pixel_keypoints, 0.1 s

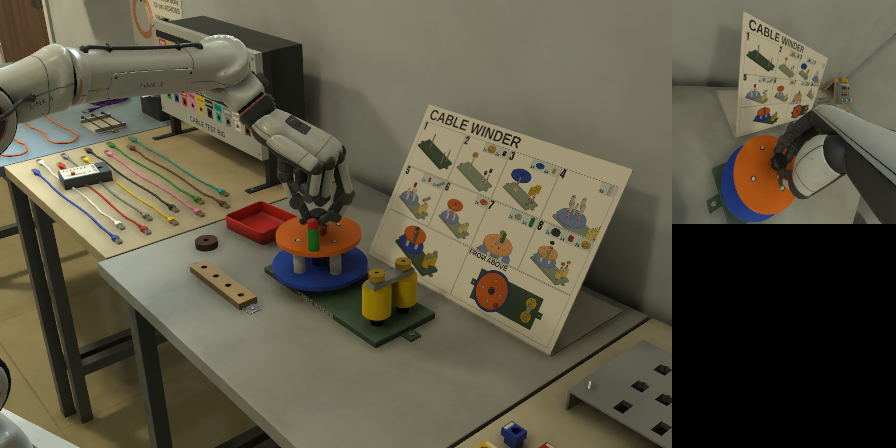R -31 -20 1308, 6 89 45, 96 7 -28, 17, tips 11 47 174, 35 87 178, 8 83 176, -14 61 79, -31 60 72. Base. Camera 700, -2 -89 -45

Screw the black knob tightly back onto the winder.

R475384501475481499487482502t515533488i496482494m500487494r499500500l501499501 B500500500
